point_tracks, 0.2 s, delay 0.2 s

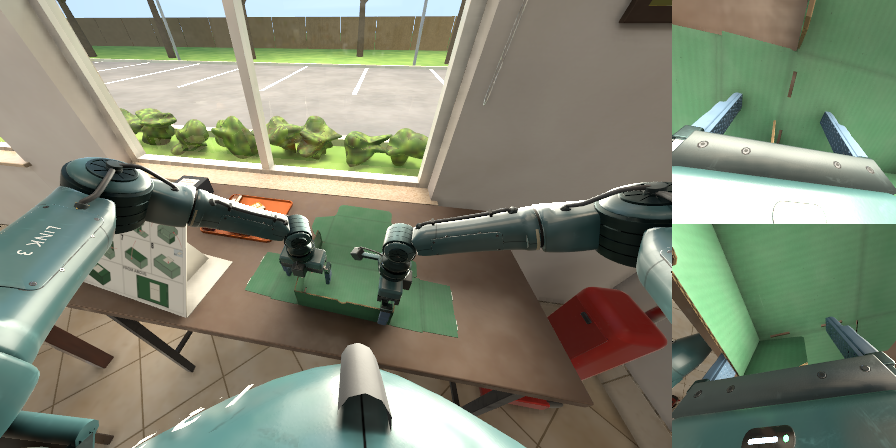R 125 191 578, 0 74 68, 23 -66 72, 110. L -81 152 661, 4 65 76, 97 16 -18, 110. Base. Head 5 42. Camera 569, 0 -75 -67
0: (391.4, 269.2, 0.497)
1: (381.3, 321.5, 0.531)
2: (385.3, 276.2, 0.625)
10: (301.3, 252.3, 0.569)
11: (328.7, 278.9, 0.649)
12: (286.9, 270.3, 0.672)
base: (0.000, 0.000, 0.000)
head: (0.085, 0.733)

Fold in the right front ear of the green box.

0: (395.6, 253.4, 0.462)
1: (384.5, 310.5, 0.496)
2: (388.2, 264.2, 0.589)
10: (300.6, 257.5, 0.581)
11: (327.8, 283.4, 0.660)
12: (286.6, 274.8, 0.683)
